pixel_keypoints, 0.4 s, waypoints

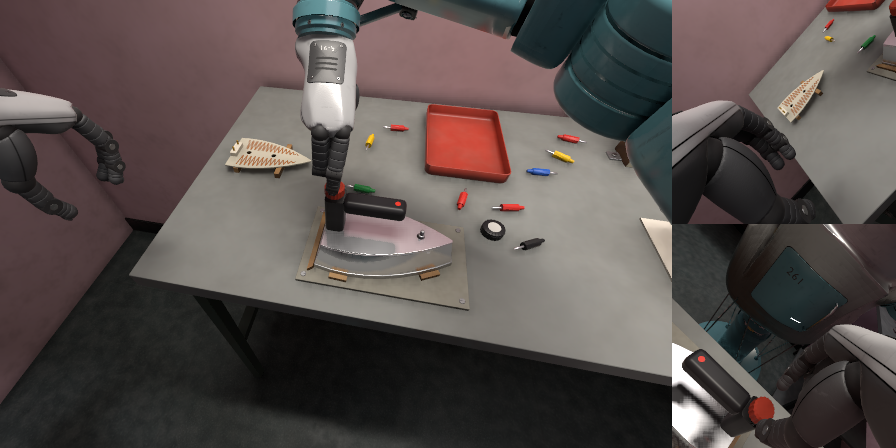R -1 -63 379, 0 63 78, -11 77 -62, 21, tips 14 22 124, 16 72 125, 7 44 69. L -272 -38 348, 0 63 78, -32 73 -60, 42, tips 15 -18 124, 24 -75 125, 6 -75 125. Base. Camera 1205, 0 -63 -77

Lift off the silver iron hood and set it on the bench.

R567204423564370431534392453t500499500i500500500m499499505 L292283528326471518363412523t500500500i500499500m500500500 B500500500
